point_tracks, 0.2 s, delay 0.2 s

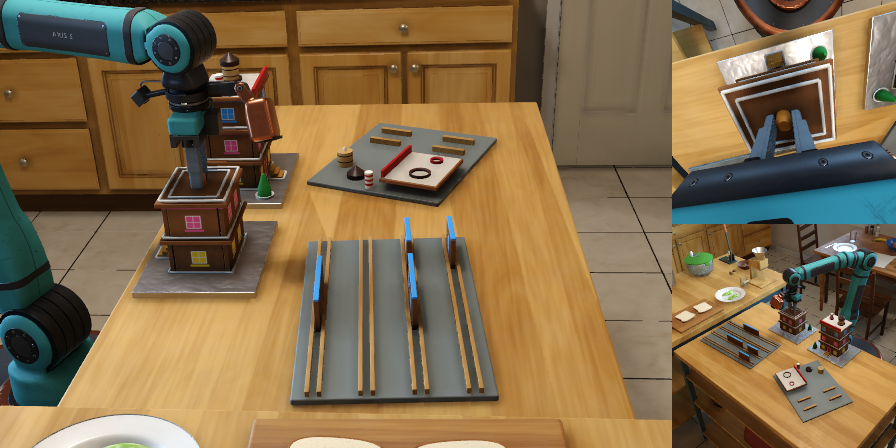R -223 -77 1465, 5 89 46, 9 -46 88, 23. Base. Camera 1597, -5 -89 -45
0: (189.1, 105.7, 1.410)
1: (195.2, 181.0, 1.446)
2: (201.0, 170.1, 1.484)
base: (0.000, 0.000, 0.000)

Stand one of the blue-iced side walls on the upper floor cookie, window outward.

0: (189.0, 100.3, 1.405)
1: (194.1, 177.7, 1.436)
2: (201.8, 163.4, 1.485)
